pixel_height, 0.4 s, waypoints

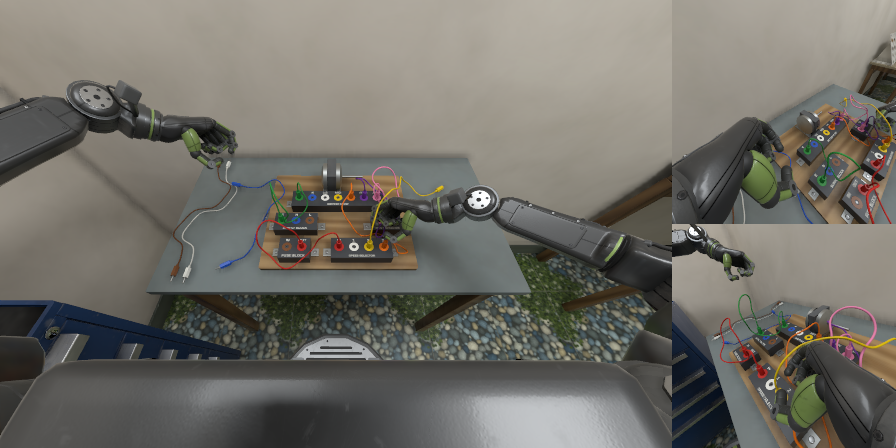R 105 481 296, -63 65 -42, -55 0 83, 11, tips 17 28 106, 17 66 108, 6 44 74, -10 41 66, -22 39 60. L -252 363 424, 54 81 -24, -42 1 -91, 12, tips 17 -28 107, 17 -66 108, 6 -44 74, -10 -40 66, -22 -39 60. Base. Head 0 56. Camera 586, 0 83 56, 100 0 0

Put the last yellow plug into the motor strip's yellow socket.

R411224150499499500501t499499500i499500500m500500500r500500500l500500500 L228159223498500500501t500500500i500500500m500500500r500500499l501500499 B500500500 E500499
